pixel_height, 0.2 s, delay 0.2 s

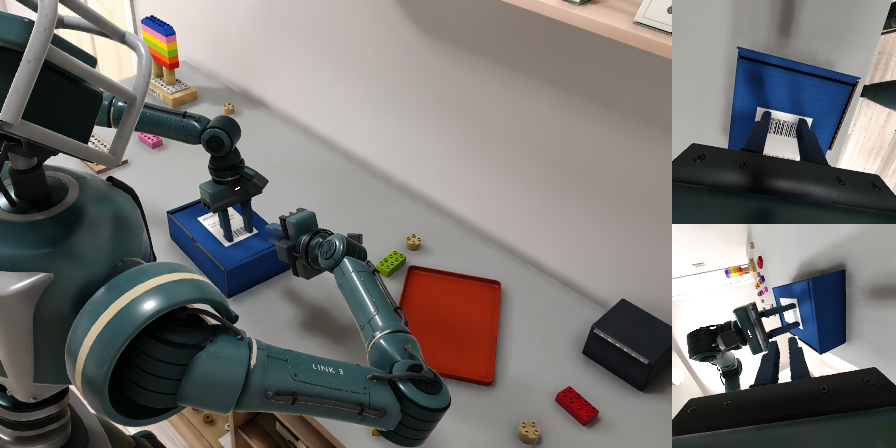R -85 793 998, -58 37 73, 23 93 -29, 14. L -165 868 1099, 11 99 -9, -78 3 -62, 36. Base. Camera 954, 2 61 79, 100 -3 0

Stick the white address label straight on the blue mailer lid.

R274233160500500500500 L237232080500500500501
